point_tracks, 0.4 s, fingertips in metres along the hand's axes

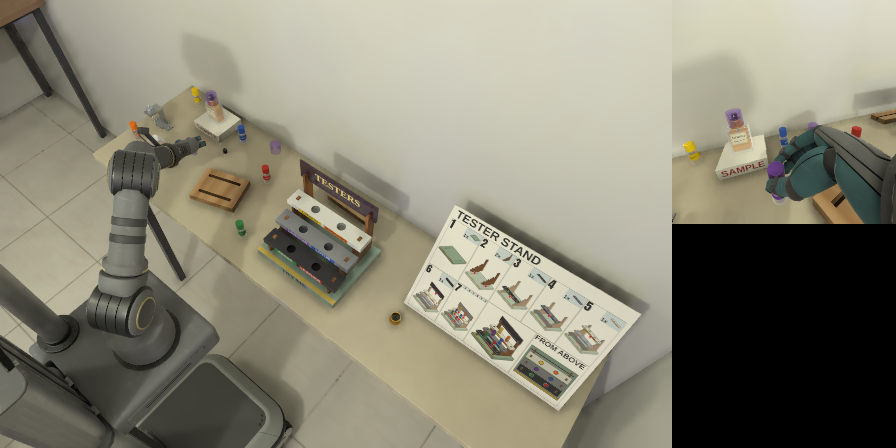R -422 -235 1452, -22 -25 94, 96 -23 16, 15, tips 11 26 105, 19 53 104, 4 53 103. Base. Camera 1171, 0 -56 -83
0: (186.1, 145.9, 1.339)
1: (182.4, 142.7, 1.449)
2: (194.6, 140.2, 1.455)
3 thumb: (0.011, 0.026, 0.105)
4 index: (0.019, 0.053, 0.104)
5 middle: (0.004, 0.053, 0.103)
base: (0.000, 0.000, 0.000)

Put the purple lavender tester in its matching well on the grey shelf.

0: (196.5, 155.8, 1.260)
1: (203.4, 148.8, 1.375)
2: (210.9, 148.6, 1.375)
3 thumb: (0.012, 0.038, 0.102)
4 index: (0.018, 0.048, 0.103)
5 middle: (0.004, 0.047, 0.100)
